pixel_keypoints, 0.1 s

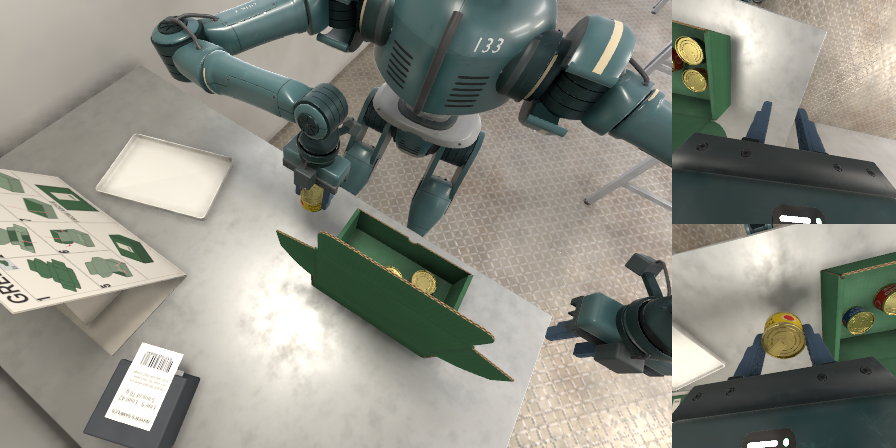R -46 -57 627, -12 50 86, 85 50 -17, 51. L 358 181 482, -6 44 90, 84 50 -19, 34. Base. Camera 670, 6 -43 -90

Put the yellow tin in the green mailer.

R506416482485463484511487486 L802658501747689501713659501
